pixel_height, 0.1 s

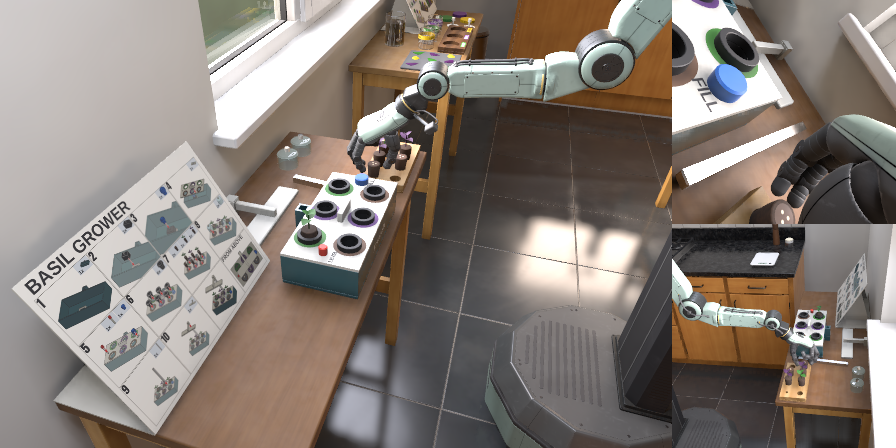R 94 672 1148, 0 98 21, -100 0 -2, 43, tips 19 25 149, 30 87 150, 8 87 150, -13 49 79. Base. Camera 730, 0 60 80, 100 1 0

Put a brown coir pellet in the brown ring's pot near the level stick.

R373163057500500500495t500503500i500497500m500496500r500500500 B500500500
